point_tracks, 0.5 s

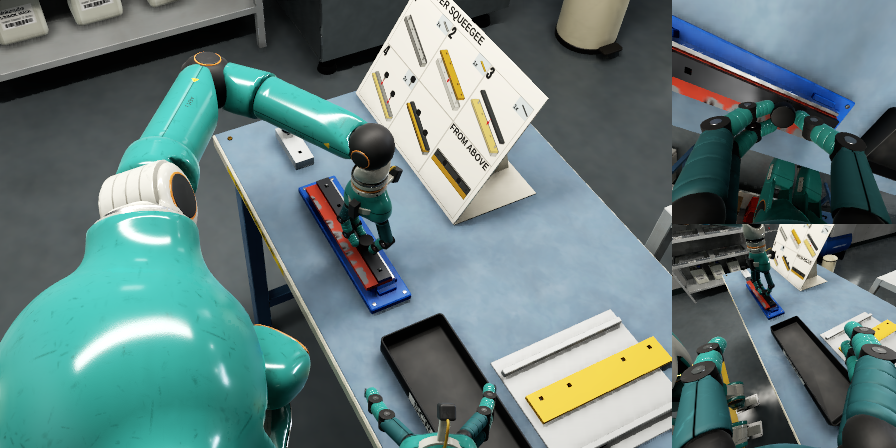R 120 222 954, 4 -40 91, 100 2 -3, 126, tips 0 -75 146, 12 74 147, -12 74 147. L 53 30 1333, -1 63 77, 73 54 -43, 18, tips 0 18 146, 12 -19 147, -12 -14 146. Base. Camera 1120, 1 -63 -77
0: (438.5, 463.9, 0.844)
1: (372.3, 396.5, 0.956)
2: (488.0, 399.7, 0.951)
3: (0.000, -0.075, 0.146)
4: (0.012, 0.074, 0.147)
5: (-0.012, 0.074, 0.147)
10: (367.5, 195.1, 1.240)
11: (372.7, 245.9, 1.324)
12: (356.8, 234.2, 1.341)
13: (0.000, 0.018, 0.146)
14: (0.012, -0.019, 0.147)
15: (-0.012, -0.014, 0.146)
base: (0.000, 0.000, 0.000)

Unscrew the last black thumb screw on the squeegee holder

0: (438.5, 463.2, 0.844)
1: (372.3, 395.9, 0.956)
2: (488.0, 399.1, 0.952)
10: (368.8, 193.6, 1.242)
11: (371.8, 236.2, 1.338)
12: (359.8, 240.1, 1.332)
13: (0.000, 0.006, 0.142)
14: (0.012, -0.010, 0.145)
15: (-0.012, -0.009, 0.144)
